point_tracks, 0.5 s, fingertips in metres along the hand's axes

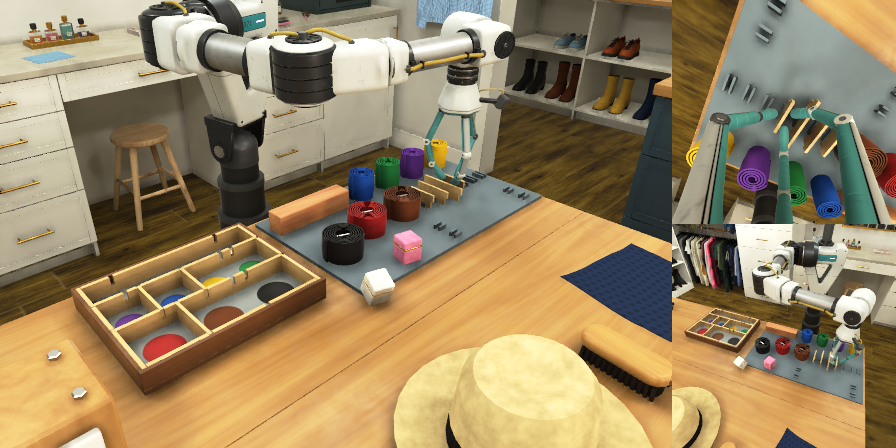R 247 -102 1196, 1 87 49, -75 33 -58, 24, tips 0 -18 200, 15 9 199, -16 9 200. Base. Camera 543, -1 -87 -49
0: (456.5, 121.1, 1.136)
1: (457.2, 172.3, 1.208)
2: (444.3, 178.1, 1.183)
3 thumb: (0.000, -0.018, 0.200)
4 index: (0.015, 0.009, 0.199)
5 middle: (-0.016, 0.009, 0.200)
base: (0.000, 0.000, 0.000)

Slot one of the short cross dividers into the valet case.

0: (456.5, 123.0, 1.139)
1: (455.9, 174.6, 1.207)
2: (445.9, 179.2, 1.188)
3 thumb: (0.000, -0.004, 0.198)
4 index: (0.011, 0.006, 0.199)
5 middle: (-0.012, 0.007, 0.200)
